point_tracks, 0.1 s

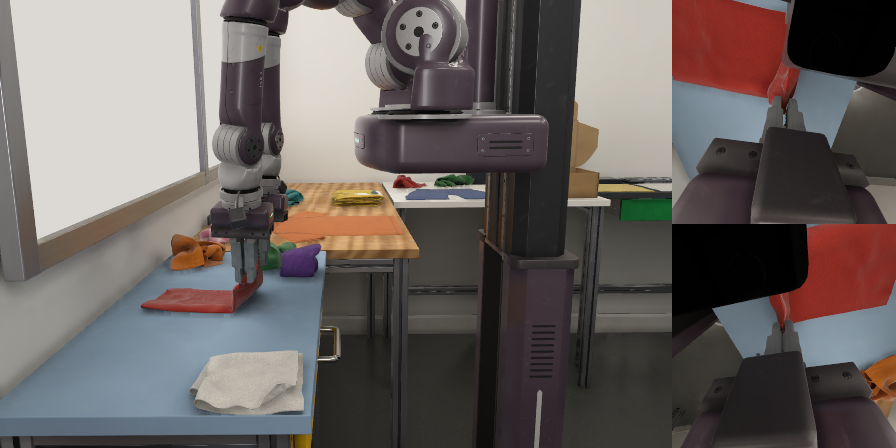R -144 66 1062, -4 99 10, -99 -5 10, 5. L -154 84 966, -1 94 34, 100 4 -9, 9. Base. Camera 1136, -1 -98 -19
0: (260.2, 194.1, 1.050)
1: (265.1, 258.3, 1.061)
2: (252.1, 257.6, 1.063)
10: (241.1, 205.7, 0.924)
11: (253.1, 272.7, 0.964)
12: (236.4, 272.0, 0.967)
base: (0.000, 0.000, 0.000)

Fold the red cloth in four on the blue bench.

0: (250.9, 186.0, 1.049)
1: (254.7, 250.4, 1.059)
2: (242.0, 249.6, 1.061)
10: (227.4, 196.2, 0.925)
11: (240.0, 263.6, 0.964)
12: (224.6, 263.1, 0.967)
